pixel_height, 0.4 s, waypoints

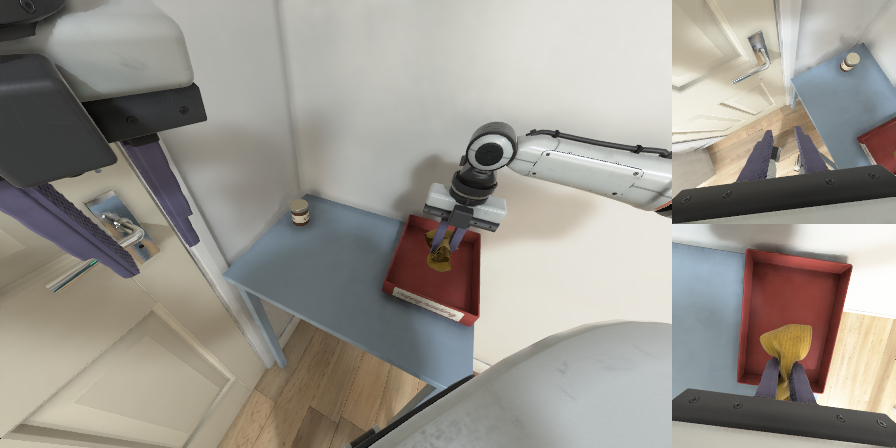R 241 402 342, 0 100 0, 90 0 -45, 16. L -164 150 139, -22 95 22, 71 0 71, 40. Base. Head -25 42. Camera 500, 0 67 74, 100 0 0

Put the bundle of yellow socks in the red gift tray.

R440254097500500500493 L155244350 B500500500
